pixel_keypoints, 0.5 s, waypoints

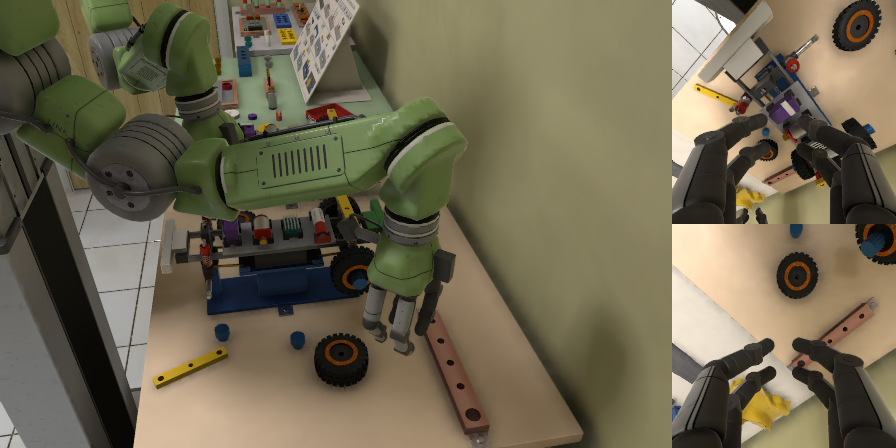R 81 130 693, 0 82 57, 54 -48 69, 19, tips 19 -18 146, 18 17 146, -18 17 146, -18 -18 147. L -160 -31 861, 18 83 52, 50 -54 68, 33, tips 18 23 147, 18 -26 147, -18 -24 147, -18 23 147. Base. Camera 670, 0 -81 -58

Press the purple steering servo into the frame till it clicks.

R571541500556672497572640502t500500500i500501500m500500500r500500500 L382371503404481476382487508t500488500i500509500m500509500r500491500 B500500500
